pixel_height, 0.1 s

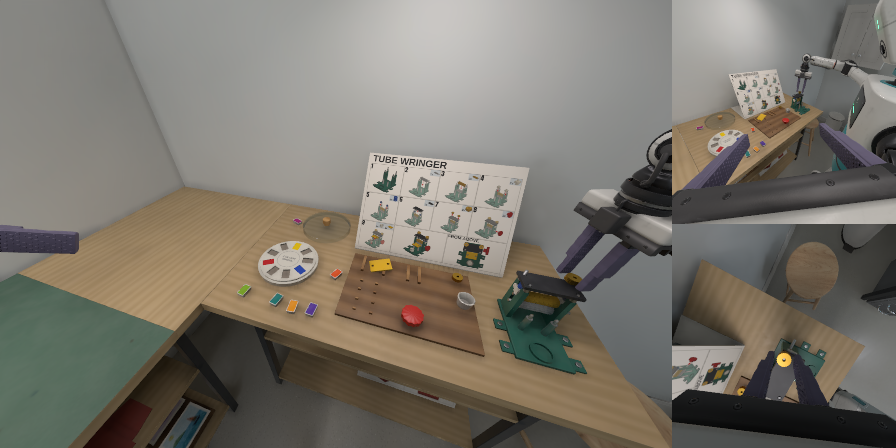R 489 353 308, 0 100 0, 3 0 -100, 35. L -277 147 134, 86 38 35, 46 -25 -85, 128. Base. Camera 489, 0 58 81, 100 0 0

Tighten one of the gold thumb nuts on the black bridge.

R575275135500448500500 L016270341 B500500500
